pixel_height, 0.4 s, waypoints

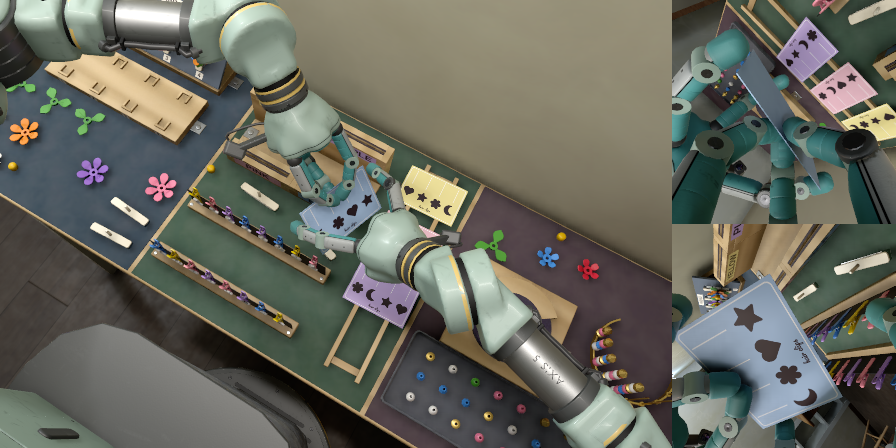R 38 702 274, -49 64 59, -46 38 -80, 134, tips 0 -77 147, 61 35 147, -66 39 146. L 17 665 298, 40 80 -45, -53 60 60, 0, tips 0 7 147, 6 -5 146, -6 -5 146. Base. Camera 897, 3 93 36, 100 -3 0

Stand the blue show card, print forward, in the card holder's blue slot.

R352222203500500500502t500501500i503502499m500499500 L333192232t500491495i490507494m510507494 B500500500
